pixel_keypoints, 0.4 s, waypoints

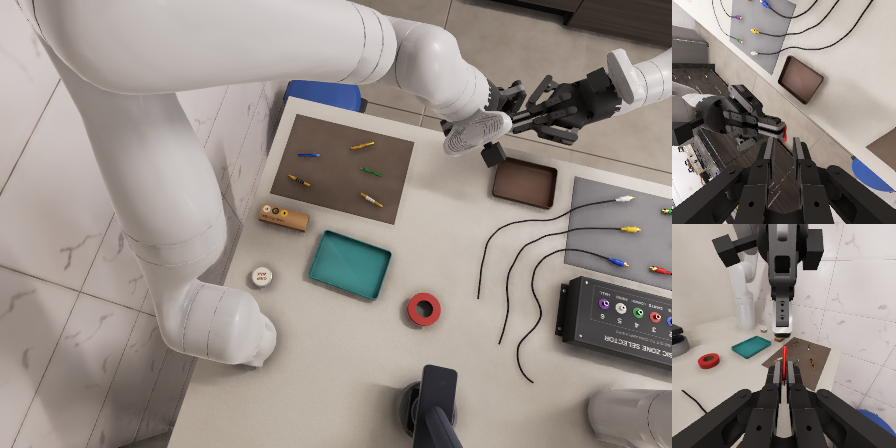R 318 -175 809, -95 29 7, -27 -93 24, 5. L 255 -167 760, 58 4 81, -77 36 53, 20. Camera 903, 0 -30 -95

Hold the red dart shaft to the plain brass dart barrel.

R752315501685354501681339500 L629314501644351500668333500
